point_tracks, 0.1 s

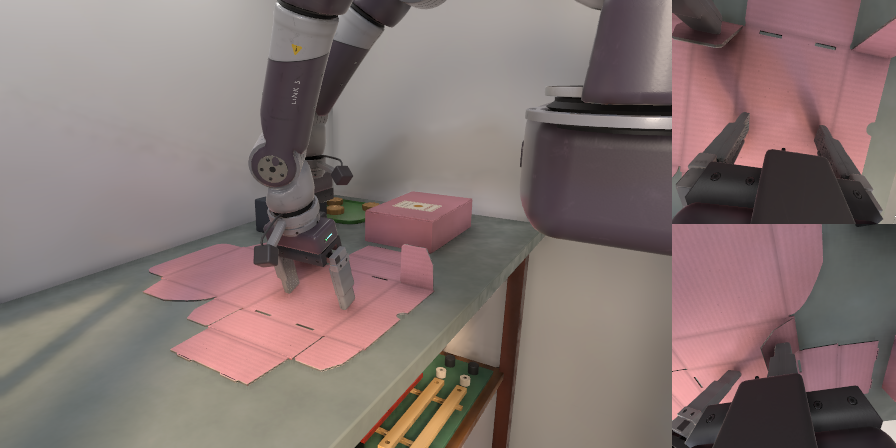R -49 33 866, 2 96 28, 57 -24 79, 0. L -28 99 738, 20 82 53, 82 15 -55, 94. Base. Camera 318, -1 -96 -28
0: (304.9, 174.7, 0.832)
1: (303.6, 243.2, 0.858)
2: (310.5, 240.2, 0.874)
10: (297.1, 222.9, 0.675)
11: (348.1, 297.4, 0.707)
12: (287.4, 280.5, 0.769)
base: (0.000, 0.000, 0.000)

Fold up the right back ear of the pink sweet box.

0: (300.0, 188.7, 0.828)
1: (298.5, 257.2, 0.853)
2: (305.6, 254.0, 0.869)
10: (297.6, 228.2, 0.677)
11: (348.8, 302.2, 0.709)
12: (288.2, 285.1, 0.771)
